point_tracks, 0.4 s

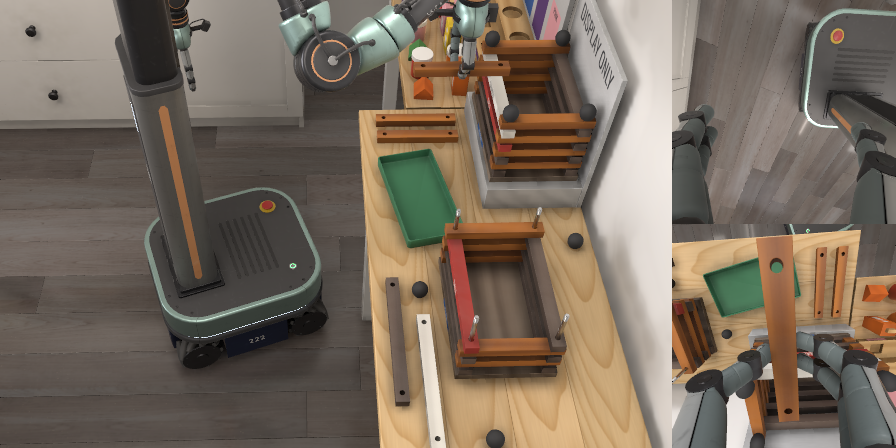R 236 -297 1485, -2 64 77, -2 -77 64, 18, tips 0 -18 145, 12 17 147, -12 17 146. L -402 -417 2118, -1 64 77, 35 72 -59, 126, tips 0 75 145, 12 -74 147, -12 -74 147. Base. Camera 2044, 1 -64 -77
0: (470.3, 10.3, 1.392)
1: (462.1, 70.8, 1.473)
2: (459.7, 57.9, 1.497)
3: (0.000, -0.018, 0.145)
4: (0.012, 0.017, 0.147)
5: (-0.012, 0.017, 0.146)
10: (178.0, 30.1, 2.025)
11: (191.1, 84.0, 2.074)
12: (178.0, 50.9, 2.161)
13: (0.000, 0.075, 0.145)
14: (0.012, -0.074, 0.147)
15: (-0.012, -0.074, 0.147)
base: (0.000, 0.000, 0.000)

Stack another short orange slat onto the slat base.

0: (502.1, 10.7, 1.394)
1: (491.9, 68.7, 1.479)
2: (490.1, 60.9, 1.494)
3: (0.000, 0.010, 0.130)
4: (0.012, -0.007, 0.136)
5: (-0.012, -0.005, 0.137)
10: (178.1, 30.0, 2.025)
11: (191.3, 84.0, 2.074)
12: (178.1, 50.9, 2.161)
